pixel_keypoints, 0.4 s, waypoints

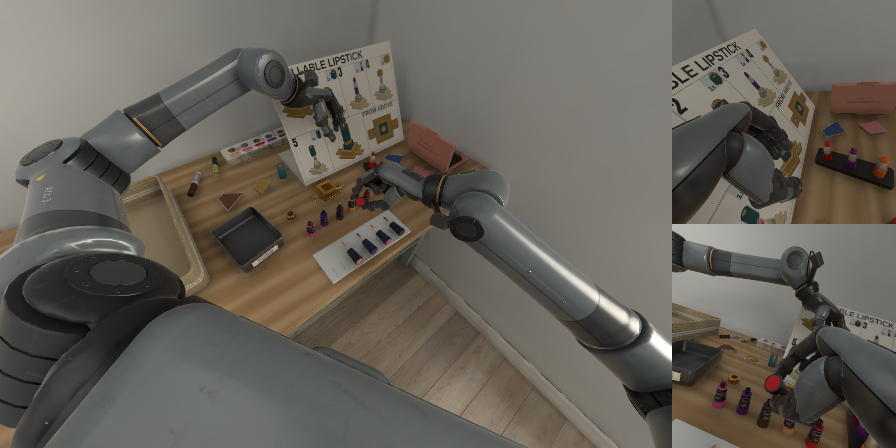R 59 -56 498, -60 38 70, -51 -86 4, 6, tips 15 31 123, 25 62 125, 6 45 64, -13 42 57. L -2 -249 596, 42 62 66, -36 78 -51, 33, tips 17 -22 123, 26 -72 124, 6 -71 124, -13 -40 67. Base. Head 22 54. Camera 491, 0 -59 -81

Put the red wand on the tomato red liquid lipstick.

R578401566532447537530436547t503513496i499487495m500500500r500501499 L476290499495369496503350503t500500500i500500500m500500500r500500500 B500500500 E500500
